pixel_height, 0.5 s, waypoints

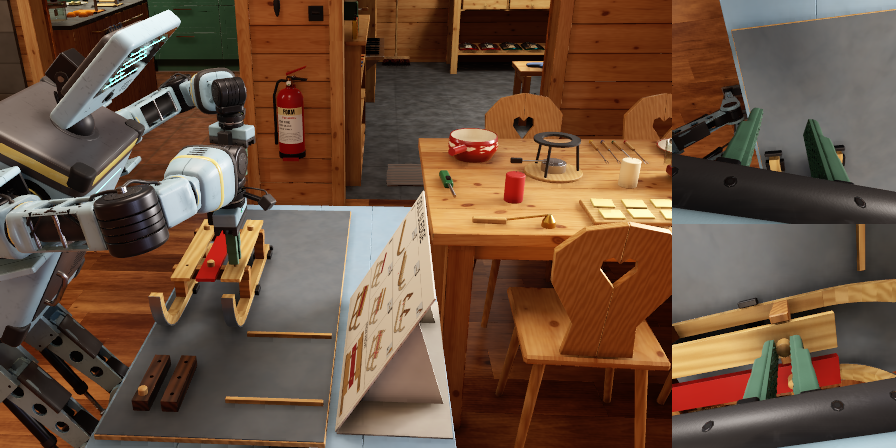R -222 648 1241, 1 100 0, -6 0 -100, 14. L -276 609 1657, 0 100 -1, 92 0 -39, 44. Base. Camera 777, -1 42 91, 100 1 0

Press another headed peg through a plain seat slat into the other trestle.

R234263111500500501486 L234169168 B500500500
